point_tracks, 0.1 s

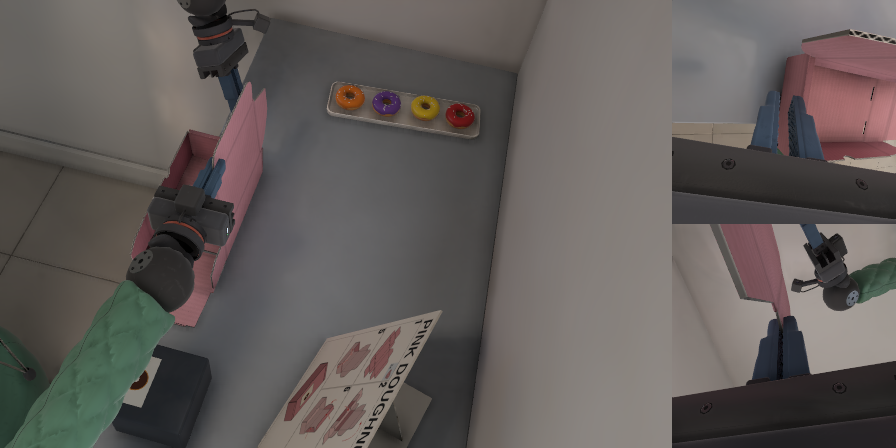R -179 -84 1079, 25 -76 60, -97 -23 10, 2. L -177 -216 1302, 22 83 51, -28 56 -78, 11. Base. Camera 1889, 8 -55 -83
0: (184.7, 228.2, 1.006)
1: (221.7, 168.5, 1.078)
2: (207.8, 165.2, 1.080)
10: (216.3, 38.8, 1.241)
11: (233.4, 106.5, 1.290)
12: (240.0, 99.3, 1.314)
base: (0.000, 0.000, 0.000)

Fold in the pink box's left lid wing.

0: (184.8, 228.9, 1.008)
1: (221.1, 169.6, 1.080)
2: (208.4, 166.6, 1.082)
10: (237.5, 28.0, 1.251)
11: (244.7, 97.6, 1.293)
12: (250.0, 93.3, 1.315)
